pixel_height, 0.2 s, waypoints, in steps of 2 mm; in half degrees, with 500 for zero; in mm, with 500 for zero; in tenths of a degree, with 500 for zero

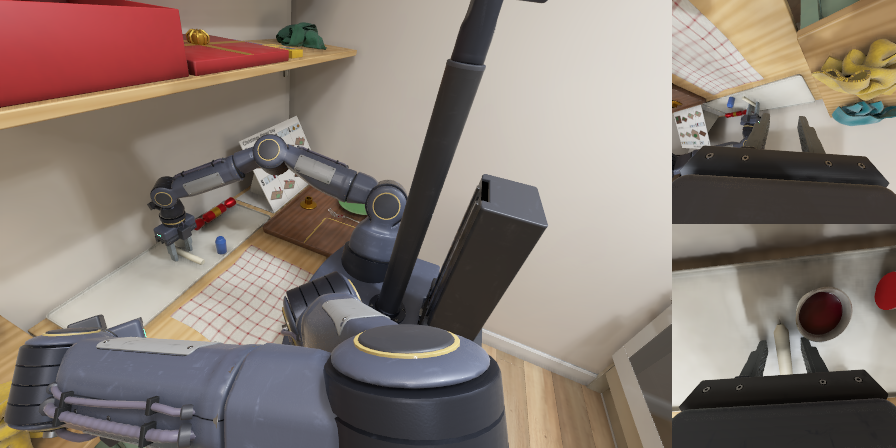R -420 695 733, 0 100 0, 42 0 91, 47. L -303 462 272, -39 72 58, -83 0 -56, 40. Base. Camera 1472, 6 58 81, 99 -11 0

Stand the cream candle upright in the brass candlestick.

R181251389500500500495 L108342505500500500500 B500500500
